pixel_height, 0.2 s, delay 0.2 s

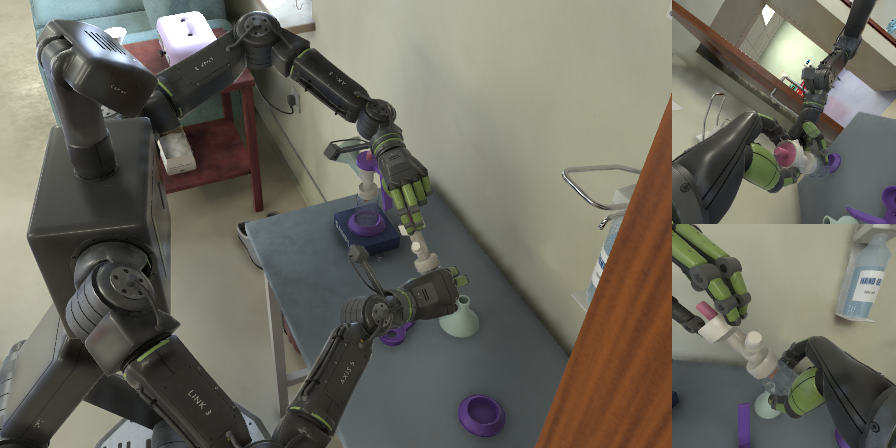R 185 923 840, 24 73 64, 91 -40 12, 44, tips 15 17 124, 23 76 125, 5 76 125, -10 42 56, -22 42 51. L 139 833 909, 36 77 -53, -4 58 81, 38, tips 17 -20 124, 24 -73 125, 7 -72 125, -10 -43 56, -22 -42 51. Base. Camera 1095, 0 68 74, 100 0 0

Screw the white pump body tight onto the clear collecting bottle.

R437285173486475520485t505536489i499480496m500483495r500500500l500500500 L411224262538569448485t501476494i498513497m500511496r500500499l500500500 B500500500
